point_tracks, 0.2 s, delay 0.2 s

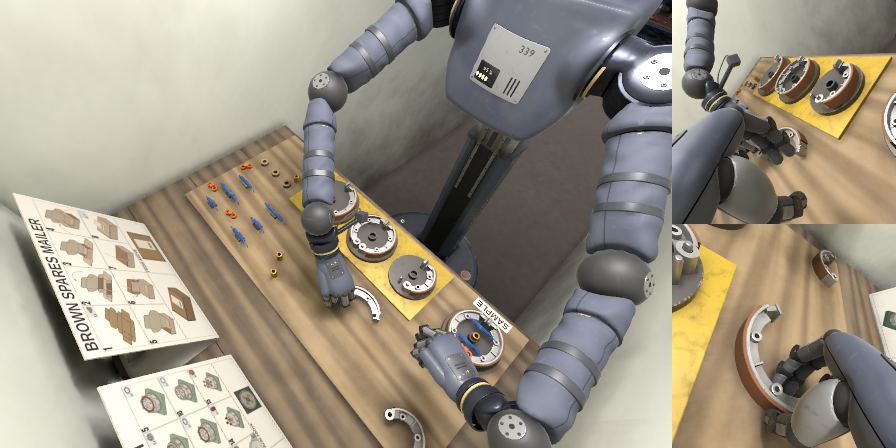R 12 170 813, -4 55 84, 42 77 -48, 19, tips 15 28 124, 24 64 125, 6 61 125, -10 40 66, -21 39 59. L 181 255 625, -20 39 90, 24 91 -34, 35, tips 15 -21 124, 24 -72 125, 6 -72 125, -10 -40 66, -21 -39 60. Base. Camera 800, 3 -55 -83
0: (342.2, 270.5, 0.713)
1: (336.3, 284.1, 0.823)
2: (343.0, 297.6, 0.804)
3: (0.015, 0.028, 0.124)
4: (0.024, 0.064, 0.125)
5: (0.006, 0.061, 0.125)
6: (-0.010, 0.040, 0.066)
7: (-0.021, 0.039, 0.059)
10: (463.6, 353.8, 0.517)
11: (433.8, 370.6, 0.616)
12: (424.1, 340.4, 0.635)
13: (0.015, -0.021, 0.124)
14: (0.024, -0.072, 0.125)
15: (0.006, -0.072, 0.125)
16: (-0.010, -0.040, 0.066)
17: (-0.021, -0.039, 0.060)
base: (0.000, 0.000, 0.000)

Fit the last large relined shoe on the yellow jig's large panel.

0: (342.3, 268.7, 0.705)
1: (337.7, 285.6, 0.811)
2: (341.7, 293.3, 0.800)
3: (0.017, 0.051, 0.116)
4: (0.022, 0.053, 0.122)
5: (0.006, 0.051, 0.120)
6: (-0.010, 0.040, 0.061)
7: (-0.020, 0.040, 0.055)
13: (0.016, -0.022, 0.124)
